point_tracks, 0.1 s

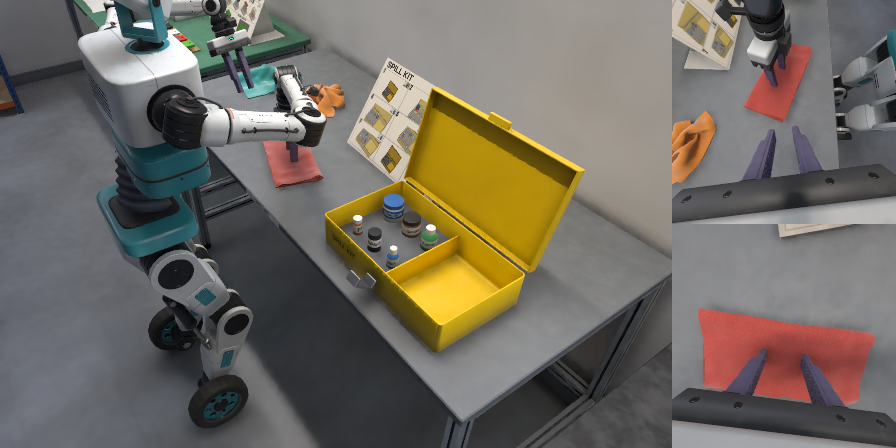R -141 -231 1760, 1 76 65, 25 63 -74, 62. L -295 -445 1782, 30 88 36, -72 46 -52, 31. Base. Camera 994, -1 -76 -65
0: (288.6, 117.9, 1.682)
1: (288.8, 144.3, 1.791)
2: (293.6, 157.9, 1.730)
10: (230.3, 48.9, 1.739)
11: (237.7, 88.4, 1.769)
12: (250.3, 83.2, 1.795)
base: (0.000, 0.000, 0.000)

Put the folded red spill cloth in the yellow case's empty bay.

0: (288.6, 118.7, 1.684)
1: (288.7, 145.0, 1.792)
2: (293.6, 158.6, 1.732)
10: (230.2, 49.0, 1.739)
11: (237.7, 88.4, 1.769)
12: (250.3, 83.3, 1.795)
